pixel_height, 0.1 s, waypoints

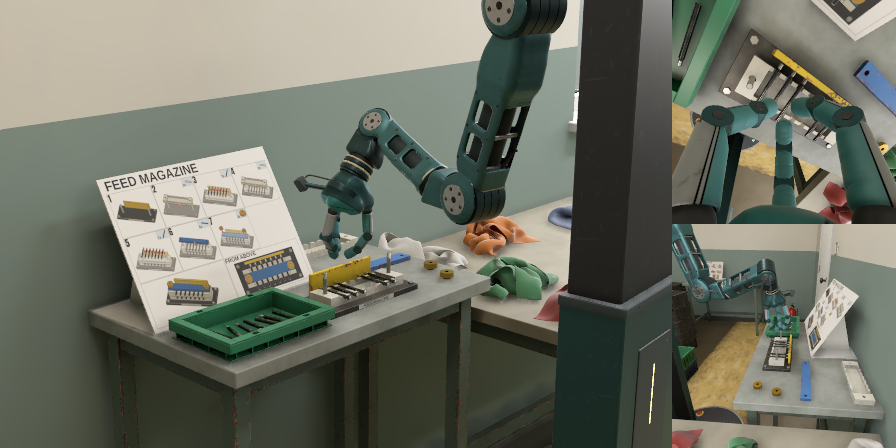R 5 595 1978, -13 98 17, 63 -5 77, 17, tips 0 -16 152, 15 9 152, -14 8 152. Base. Camera 707, 0 27 96, 100 0 0

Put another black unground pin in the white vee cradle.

R309259107499496502501t500500500i500500500m500500500 B500500500
